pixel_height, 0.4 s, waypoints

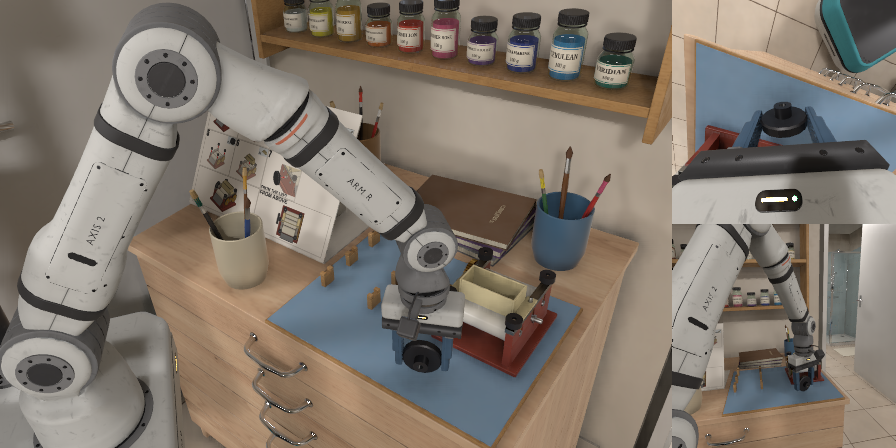R 85 666 601, 0 100 0, -97 0 25, 58. Camera 722, -4 57 82, 100 7 0

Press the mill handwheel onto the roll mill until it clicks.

R453307151506545497490
